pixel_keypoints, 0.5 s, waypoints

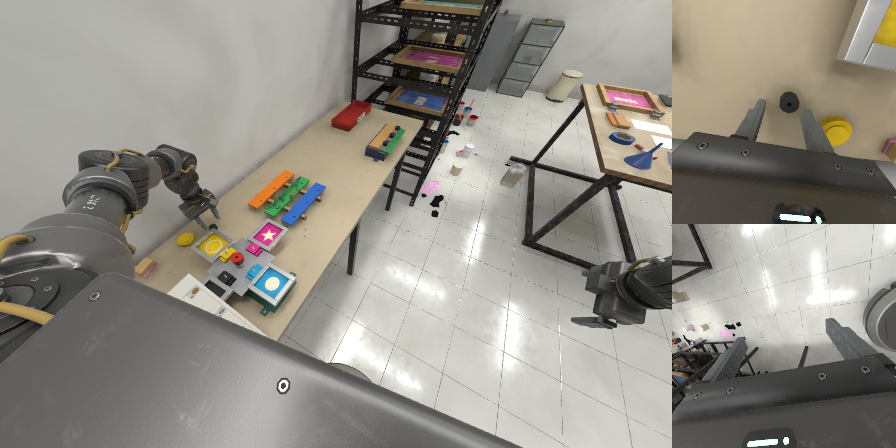R 590 174 531, 24 39 89, -48 84 -25, 110. L -492 -12 878, 0 62 78, -56 65 -52, 50. Base. Head 20 52. Camera 728, 0 -62 -78

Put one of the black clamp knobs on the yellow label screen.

R793599500 L361468504368508503382490505 B500500500 E499500
